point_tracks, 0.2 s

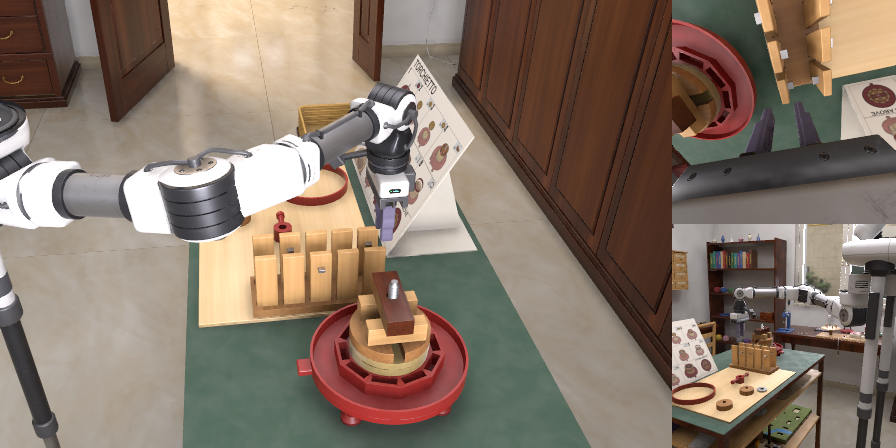R 83 6 1216, -1 83 55, -17 -55 82, 28. Base. Camera 858, 2 -83 -56
0: (386.4, 165.4, 1.149)
1: (386.1, 234.5, 1.196)
2: (380.0, 219.2, 1.235)
base: (0.000, 0.000, 0.000)

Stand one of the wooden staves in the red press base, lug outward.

0: (385.7, 172.7, 1.157)
1: (385.5, 240.8, 1.205)
2: (379.8, 225.3, 1.244)
